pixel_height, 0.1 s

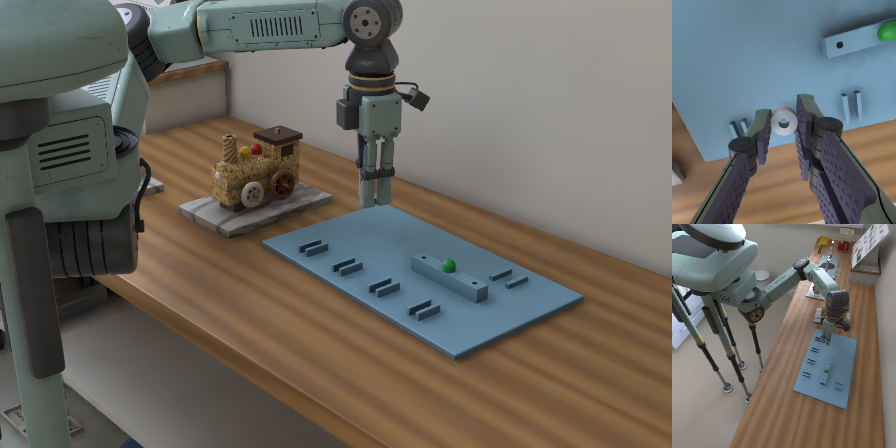R 52 511 1261, 1 100 0, 40 0 -92, 20. Base. Camera 632, 0 41 91, 100 -1 0

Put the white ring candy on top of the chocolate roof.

R350172131500500500497
